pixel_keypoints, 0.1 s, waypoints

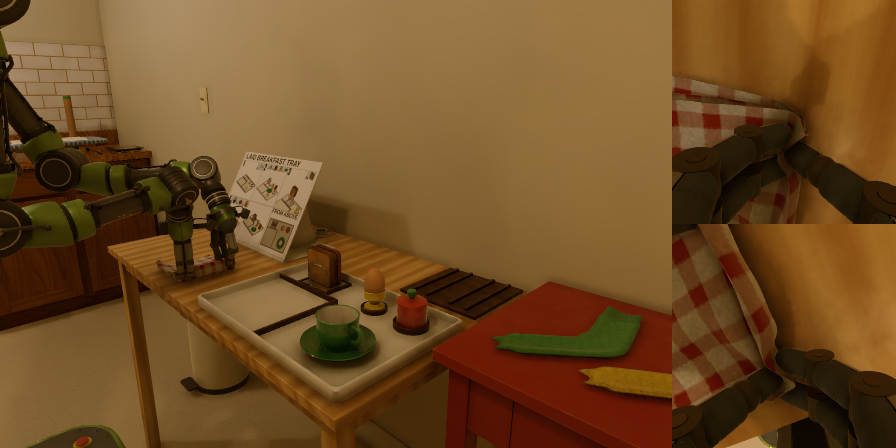R -375 118 1137, 2 96 27, 36 24 -90, 0, tips 0 -9 144, 12 3 145, -12 3 146. L -292 96 1213, 2 96 27, 68 19 -71, 0, tips 0 9 145, 12 -4 147, -12 -3 146. Base. Camera 1201, -2 -96 -27

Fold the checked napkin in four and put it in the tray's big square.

R345502498350569498351573498t500514493i500490496m500490495 L387489498393556498389553498t500485493i500513494m500512494 B500501500
